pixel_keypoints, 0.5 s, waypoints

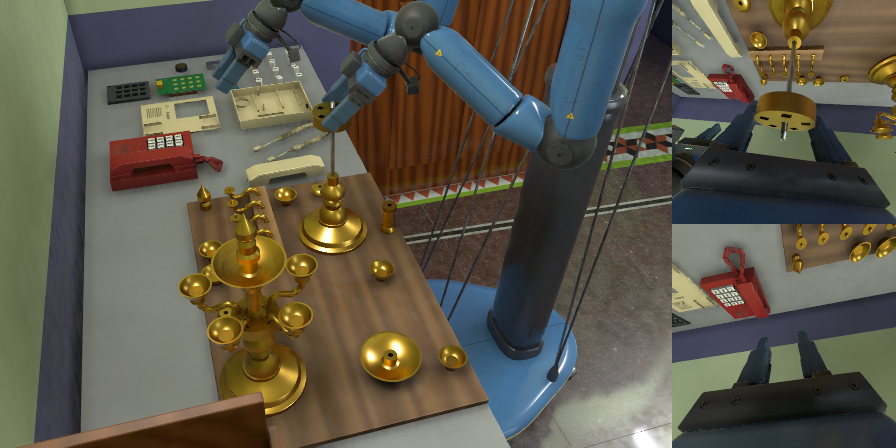R -235 -297 1334, -63 68 37, 27 64 -72, 39. L -9 -210 1205, -65 57 49, 1 66 -75, 74. Base. Camera 955, 0 -75 -66

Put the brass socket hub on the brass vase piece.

R420216500 L536333552494412554494374546 B500500500
